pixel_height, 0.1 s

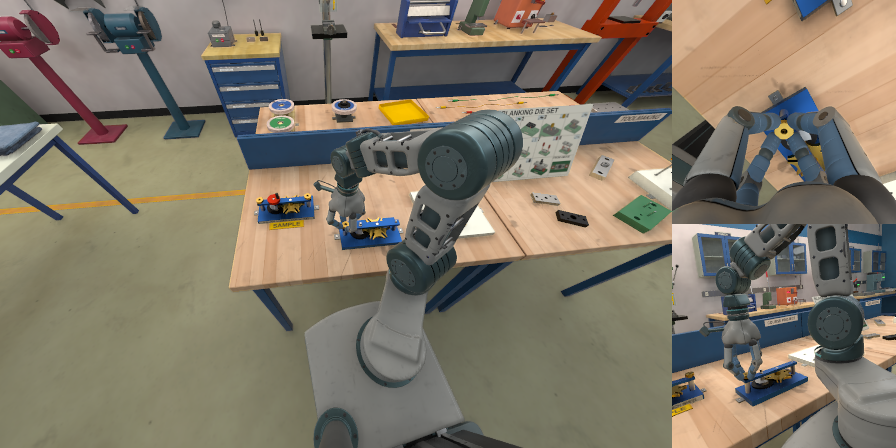R 33 604 451, 0 100 0, 94 0 35, 20, tips 0 -19 157, 19 0 158, 0 19 158, -19 0 157. Base. Camera 684, 0 80 60, 100 0 0

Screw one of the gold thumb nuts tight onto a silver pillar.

R345222080500555500485t500510495i484500491m500483491r516500492 B500500500
